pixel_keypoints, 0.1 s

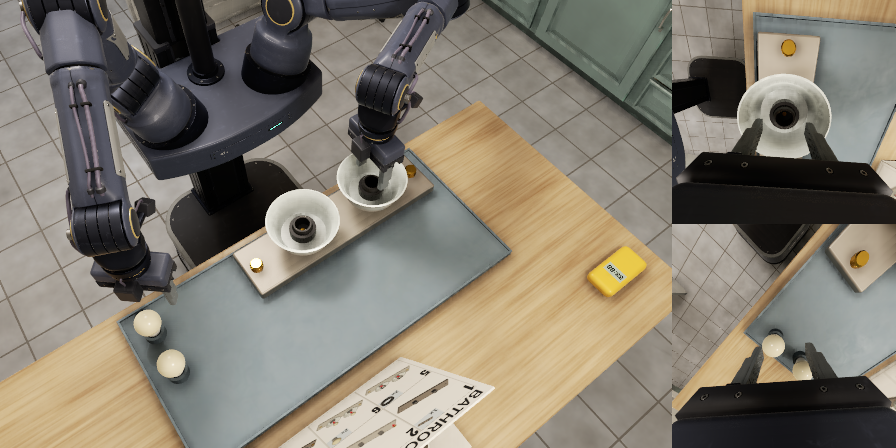R -309 120 925, -1 51 86, 100 8 -3, 60. L 71 -104 1084, -1 51 86, 57 71 -42, 60. Base. Camera 1006, 1 -51 -86

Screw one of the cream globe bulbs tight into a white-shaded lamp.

R279576501279626496327616506 L540361500547441500523400500 B500500500
